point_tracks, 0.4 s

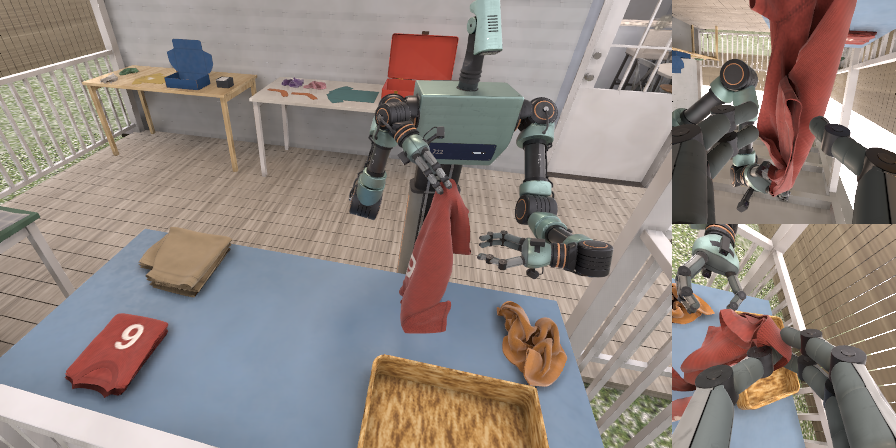R 257 -92 870, 46 82 -33, -36 -17 -92, 0, tips 0 -7 146, 12 4 147, -12 2 147. L 388 65 938, -91 -6 41, -37 57 -73, 44, tips 0 31 145, 12 -30 146, -12 -30 146. Base. Camera 1761, 1 -81 -59
0: (414.7, 147.7, 0.910)
1: (441.8, 186.1, 0.879)
2: (441.0, 183.9, 0.861)
3: (0.000, -0.007, 0.146)
4: (0.012, 0.004, 0.147)
5: (-0.012, 0.002, 0.147)
10: (536.5, 252.6, 0.889)
11: (483.2, 256.0, 0.915)
12: (484.9, 240.6, 0.962)
13: (0.000, 0.031, 0.145)
14: (0.012, -0.030, 0.146)
15: (-0.012, -0.030, 0.146)
base: (0.000, 0.000, 0.000)

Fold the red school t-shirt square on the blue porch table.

0: (414.7, 147.6, 0.910)
1: (441.8, 185.9, 0.879)
2: (441.0, 183.7, 0.861)
3: (0.000, 0.027, 0.122)
4: (0.012, -0.023, 0.131)
5: (-0.012, -0.025, 0.130)
10: (519.8, 251.4, 0.903)
11: (467.7, 254.9, 0.929)
12: (470.1, 239.7, 0.976)
13: (0.000, 0.032, 0.146)
14: (0.012, -0.030, 0.147)
15: (-0.012, -0.030, 0.147)
base: (0.000, 0.000, 0.001)
